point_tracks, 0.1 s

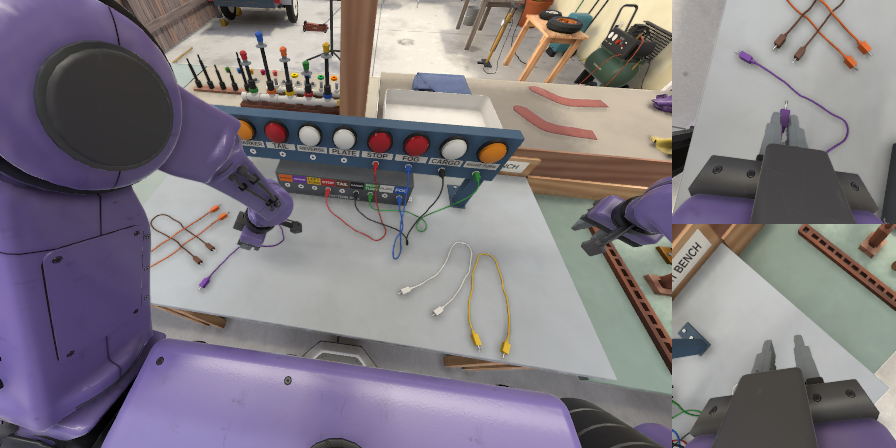R 591 13 522, 37 20 91, 68 61 -41, 29. L -238 49 601, -51 44 74, 10 -82 56, 12. Base. Head 7 56. Camera 624, 0 -56 -83
0: (632.2, 217.3, 0.413)
1: (576.9, 222.2, 0.532)
2: (601.1, 235.3, 0.512)
10: (257.6, 221.2, 0.512)
11: (248.4, 236.0, 0.610)
12: (244.5, 246.4, 0.592)
base: (0.000, 0.000, 0.000)
head: (0.123, 0.979)

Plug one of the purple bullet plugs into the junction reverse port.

0: (631.9, 217.3, 0.413)
1: (576.8, 222.2, 0.532)
2: (600.9, 235.3, 0.512)
10: (266.6, 214.8, 0.519)
11: (258.4, 228.1, 0.621)
12: (254.7, 234.0, 0.611)
